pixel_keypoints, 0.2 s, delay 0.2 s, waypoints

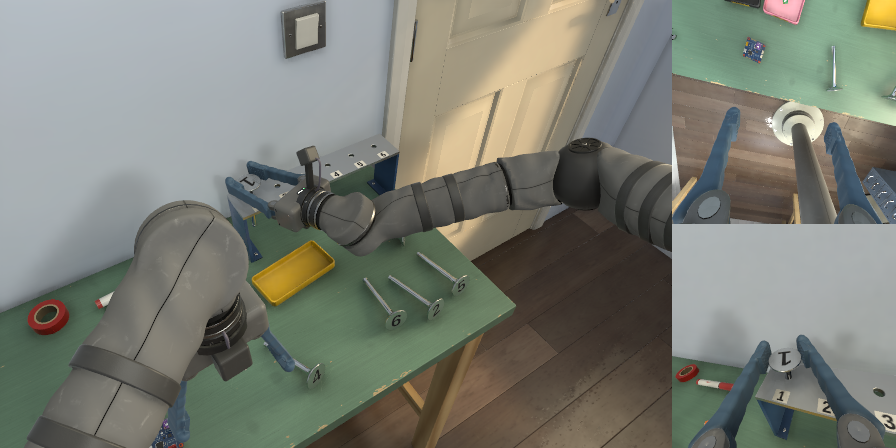R -164 -81 909, -79 -33 51, 60 -59 54, 38. L -120 195 593, -1 68 74, 80 -44 41, 124. Camera 786, 1 -68 -74

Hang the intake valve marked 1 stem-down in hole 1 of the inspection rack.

R459473516401453518420431512 L381668500
